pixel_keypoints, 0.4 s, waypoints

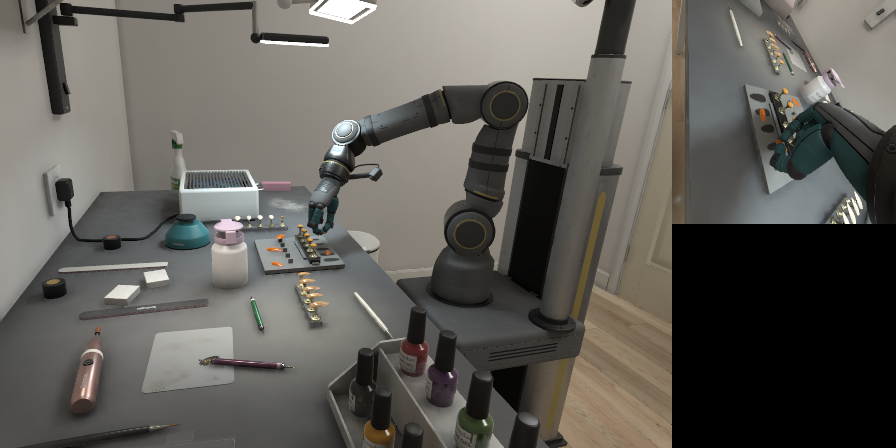R -29 21 929, -6 96 29, -55 21 -81, 0, tips 14 30 91, 15 47 92, 5 37 57. Base. Camera 1093, 4 -95 -31

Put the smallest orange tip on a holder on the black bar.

R487422497487505497480509499t500502499i500498499m500500500 B500500500
